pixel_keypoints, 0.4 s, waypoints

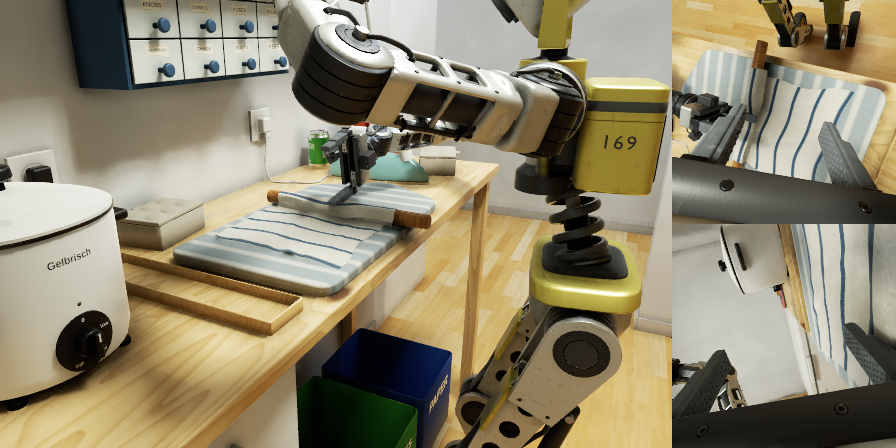R -9 -99 1077, -50 45 -74, 10 88 47, 109. L 2 -212 841, 35 76 55, -43 65 -62, 70. Base. Camera 380, -1 -94 -33

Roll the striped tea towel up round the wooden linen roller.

R508408459474393453483487458 L472190500488322500512279500 B500500500
